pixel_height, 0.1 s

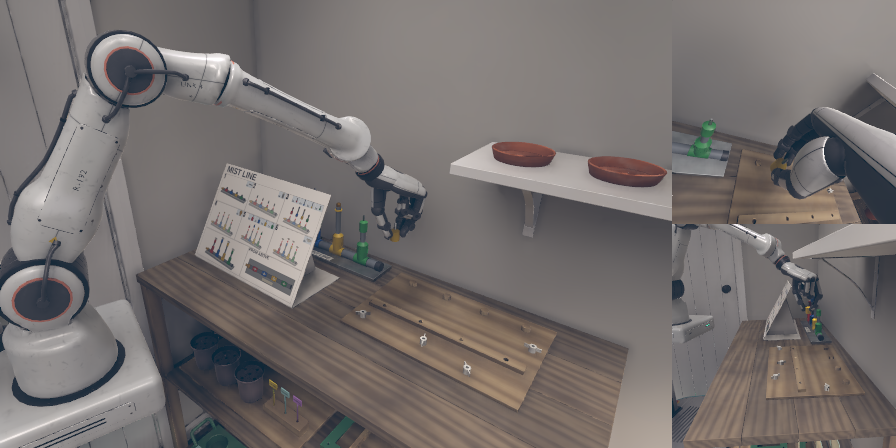R 152 443 945, 8 100 4, 87 -9 49, 14, tips 22 49 176, 33 84 178, 9 83 178, -15 61 79, -31 59 72. Base. Camera 639, 1 41 91, 100 -2 0

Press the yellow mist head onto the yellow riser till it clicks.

R381216211500498501486t502517495i498491497m500491496r500500500l501500500 B500500500
